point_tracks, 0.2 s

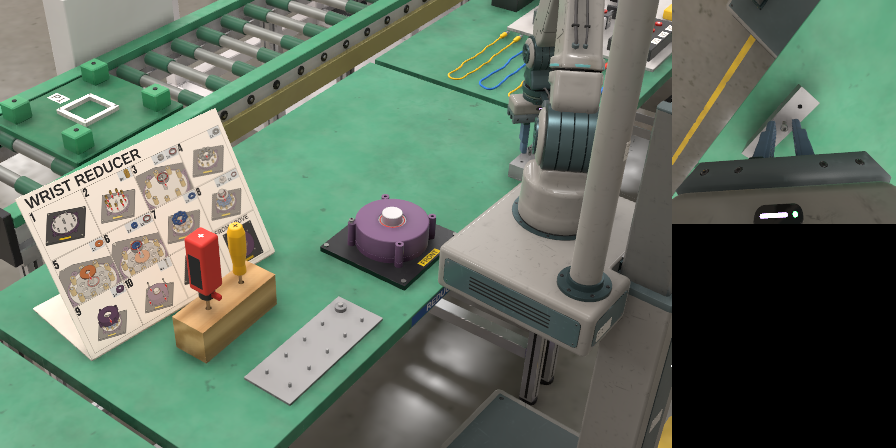R 424 -168 2078, 0 81 59, -99 9 -11, 22. Base. Camera 1152, 0 -81 -59
0: (536.8, 96.8, 2.007)
1: (539.3, 145.0, 2.080)
2: (520.8, 146.4, 2.076)
base: (0.000, 0.000, 0.000)

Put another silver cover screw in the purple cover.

0: (536.8, 96.7, 2.007)
1: (534.5, 145.2, 2.079)
2: (525.6, 145.9, 2.077)
